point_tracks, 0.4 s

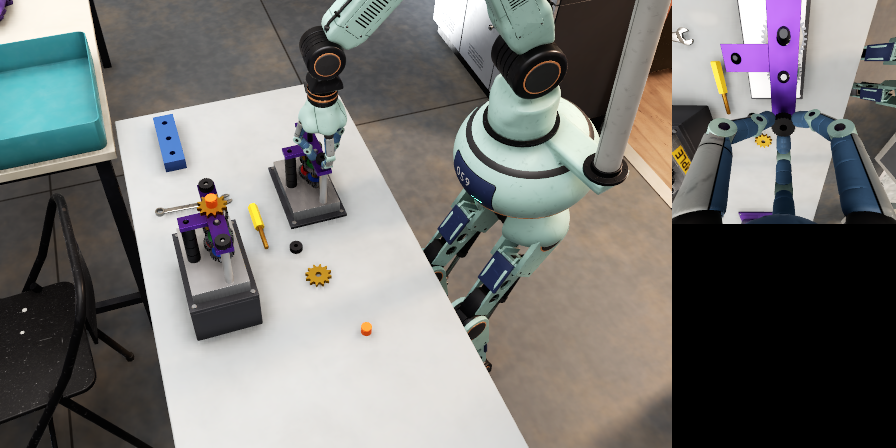R -27 -140 1434, -1 66 75, 98 16 -12, 22, tips 0 -20 146, 16 9 146, -16 9 147. Base. Camera 1147, 1 -67 -75
0: (321.6, 109.5, 1.345)
1: (311.9, 153.7, 1.437)
2: (331.9, 156.7, 1.432)
3: (0.000, -0.020, 0.146)
4: (0.016, 0.009, 0.146)
5: (-0.016, 0.009, 0.147)
base: (0.000, 0.000, 0.000)

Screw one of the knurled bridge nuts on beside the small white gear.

0: (321.6, 112.4, 1.349)
1: (315.5, 156.8, 1.440)
2: (328.1, 158.7, 1.437)
3: (0.000, -0.008, 0.140)
4: (0.001, 0.001, 0.138)
5: (0.000, 0.000, 0.138)
